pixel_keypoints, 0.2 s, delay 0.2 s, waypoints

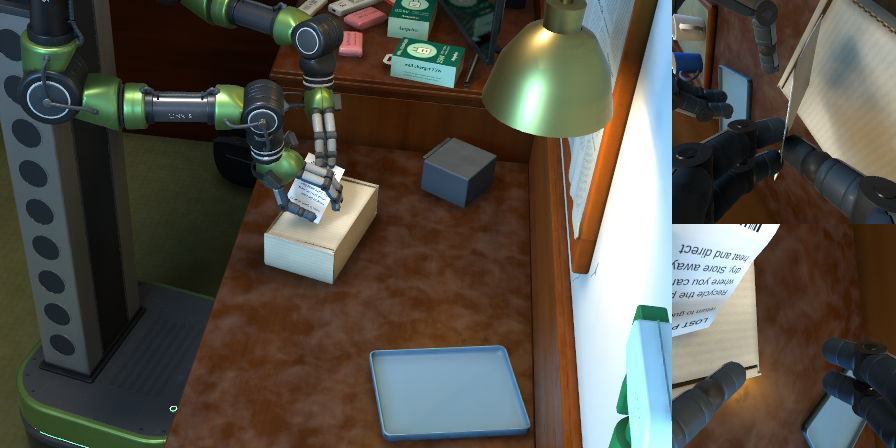R -26 -30 1842, 67 62 42, 72 -39 -57, 48, tips 0 -33 146, 12 32 147, -12 32 146. L -21 -118 1913, 9 97 -24, -12 25 96, 0, tips 0 6 145, 12 -7 146, -12 -7 146. Base. Camera 1955, 4 -79 -61

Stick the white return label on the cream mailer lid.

R440410500473484499497464501t500500500i500500500m500500500 L480321504487411504488406504t500493497i500507497m500507497 B500500500
